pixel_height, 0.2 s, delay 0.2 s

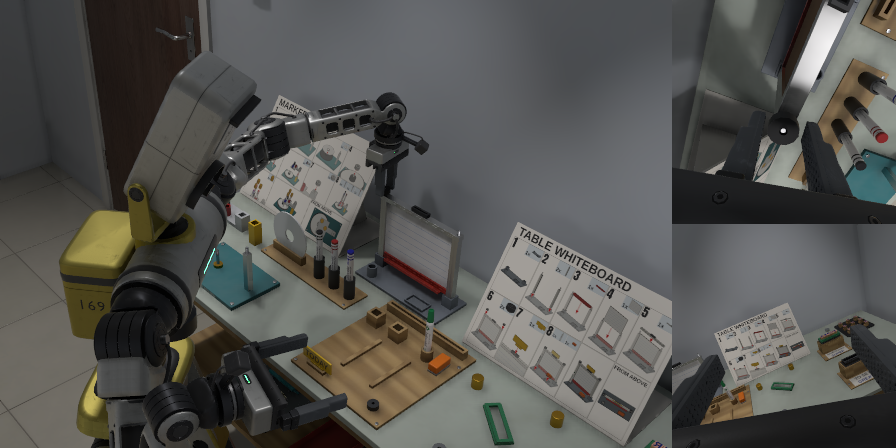R -8 830 890, 88 7 47, 46 10 -88, 110. L 141 1085 1807, -1 100 0, -63 -1 -78, 33. Base. Camera 1310, 1 55 83, 100 -2 0

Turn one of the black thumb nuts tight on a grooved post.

R316370480 L384186225501400499500 B500500500
